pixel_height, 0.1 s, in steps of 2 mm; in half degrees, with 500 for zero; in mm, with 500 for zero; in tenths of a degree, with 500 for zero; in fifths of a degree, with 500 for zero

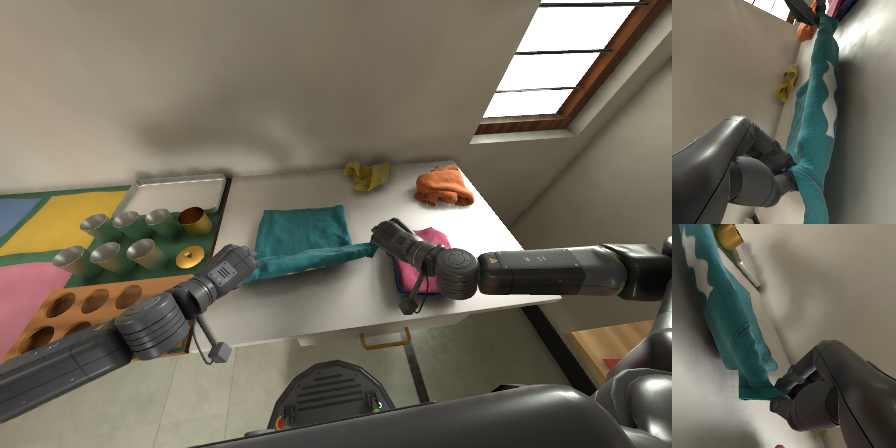R 114 487 344, -9 82 57, -75 -43 50, 0, tips 16 41 124, 22 53 127, 4 48 125, -12 47 121, -28 49 109. L -205 482 267, -11 81 57, -70 35 -63, 0, tips 16 -41 125, 23 -54 127, 4 -48 125, -12 -47 121, -28 -49 109. Base. Head -8 48. Camera 1381, 0 77 64, 100 -1 0

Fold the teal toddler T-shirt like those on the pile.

R378252437499500499500t506543474i496470484m501489493r500500500l500500500 L251280438499500500501t505457473i494530484m501511493r500500500l500500500 B500500500
